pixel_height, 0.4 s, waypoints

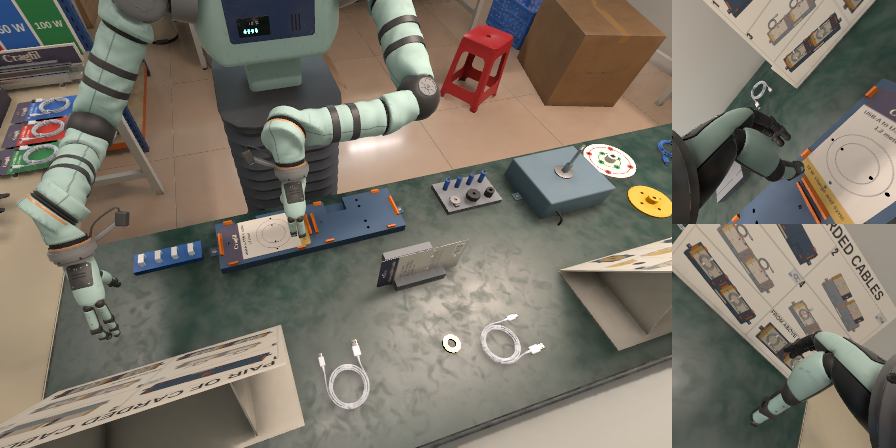R -391 615 255, 0 100 0, 28 0 -96, 81, tips 13 -10 103, 18 89 104, 3 90 105. L -79 611 449, -6 98 17, -28 -18 94, 33, tips 13 -17 104, 18 -62 105, 3 -63 105. Base. Camera 723, 2 81 59, 100 -2 0

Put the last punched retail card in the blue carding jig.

R113306108500500500500t500500500i500500500 L354213141491500497501t500501500i500500500m500501500 B500500500
